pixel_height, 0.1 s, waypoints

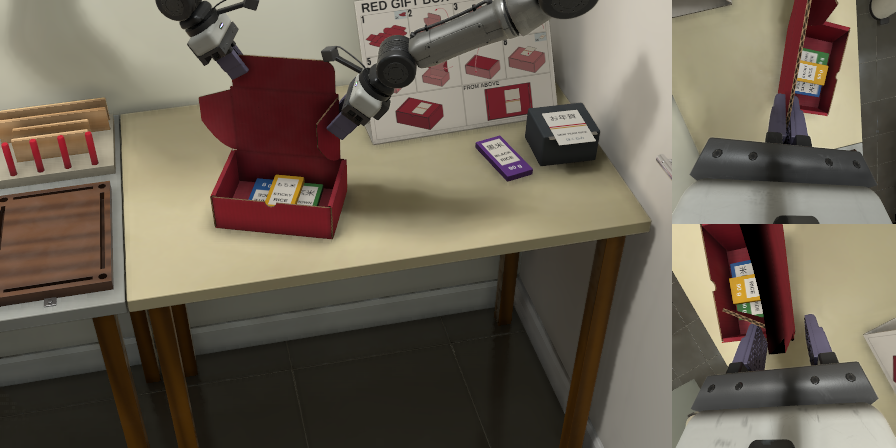R -25 1042 1547, -61 79 10, 17 0 99, 48. L -216 949 1595, 52 85 -9, -18 0 -98, 2. Base. Camera 1216, -2 64 77, 100 3 0

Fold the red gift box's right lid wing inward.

R338120174500501500499 L237067268500500500498 B500500500
